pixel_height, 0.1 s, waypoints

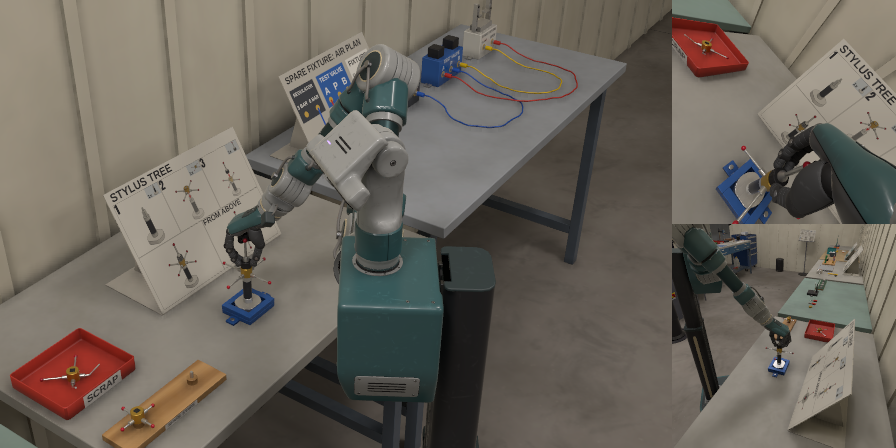R -191 1173 1683, 0 100 -2, -97 1 25, 16, tips 14 30 124, 23 61 125, 7 61 125, -10 42 56, -22 42 51. Base. Camera 1314, 0 54 84, 100 -1 0

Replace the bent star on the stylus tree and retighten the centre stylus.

R244260139501558499485t502513496i499494498m500492497r500500500l500500500 B500500500
